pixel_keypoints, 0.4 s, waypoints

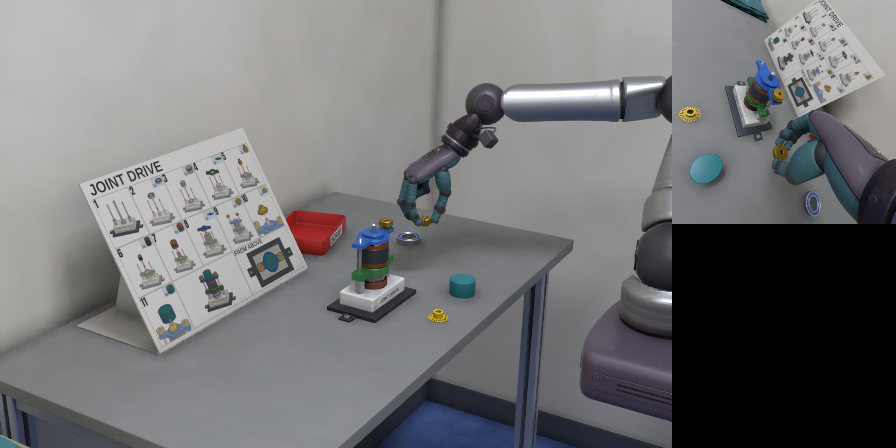R 167 -13 1828, 1 94 34, -98 7 -17, 19, tips 15 29 124, 24 63 125, 6 63 125, -10 43 56, -22 42 51. Base. Camera 749, 0 -94 -35

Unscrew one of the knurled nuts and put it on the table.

R595457522598545520586545523t502511497i499494498m500495498r500499500l500500500 B500500500
